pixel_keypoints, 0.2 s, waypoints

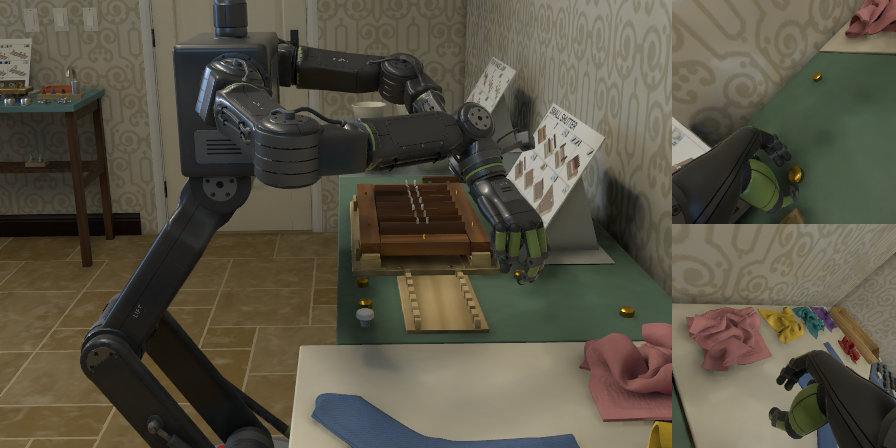R 265 68 1227, 2 95 30, 49 25 -83, 32, tips 15 24 124, 24 70 125, 6 70 125, -10 40 67, -21 39 59. L 363 75 1636, 3 95 30, -98 -3 18, 32, tips 15 -23 124, 24 -71 125, 6 -70 125, -10 -40 66, -21 -39 60. Base. Camera 588, -2 -95 -30

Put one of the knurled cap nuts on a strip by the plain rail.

R681450500665558502690576499t500500500i500500500m500500500r500500500l499500500 L684477502668563502698565502t500500500i500500501m500500500r500500500l500500500 B500500500
